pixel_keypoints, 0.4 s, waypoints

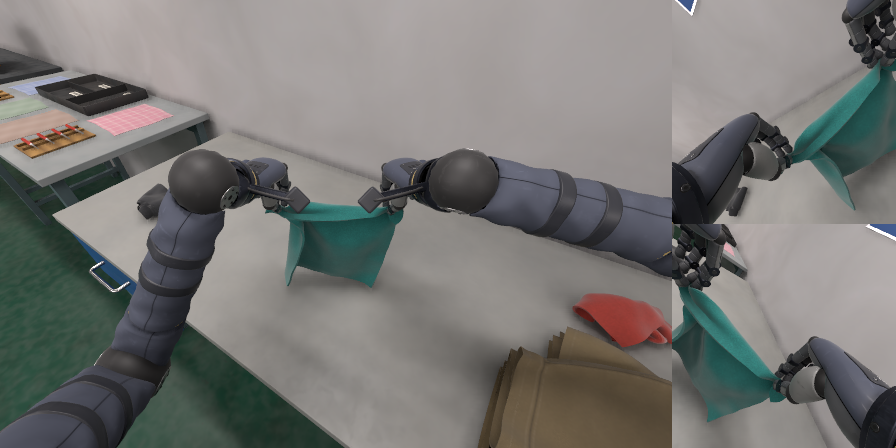R 103 -36 550, 0 50 87, -25 -84 48, 0, tips 16 38 125, 21 54 126, 4 53 126, -12 47 122, -28 49 110. L -107 -36 549, 1 49 87, -25 84 -48, 1, tips 14 -41 123, 21 -57 125, 4 -56 126, -12 -50 122, -27 -52 109. Base. Head 0 42. Camera 1387, 0 -74 -67

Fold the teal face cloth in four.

R575415591563477579560468573t500517494i499488495m500494497r500501500l500500500 L449415591457477579459468573t503488495i499509497m500505498r500500500l500500500 B500500500
